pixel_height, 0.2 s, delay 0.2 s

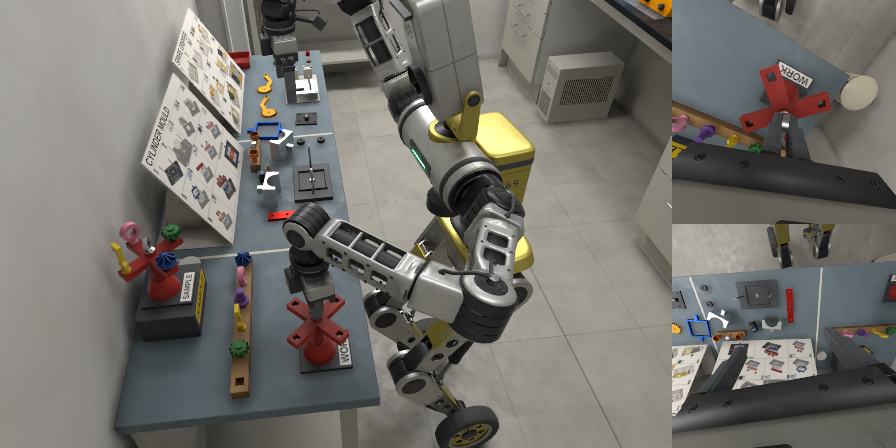R -133 553 1071, 0 100 0, 26 0 -97, 110. L -71 776 622, 0 100 0, 33 0 -94, 8. Base. Camera 915, -3 67 74, 100 4 0

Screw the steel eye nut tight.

R285083362 L314308138499526500528 B500500500
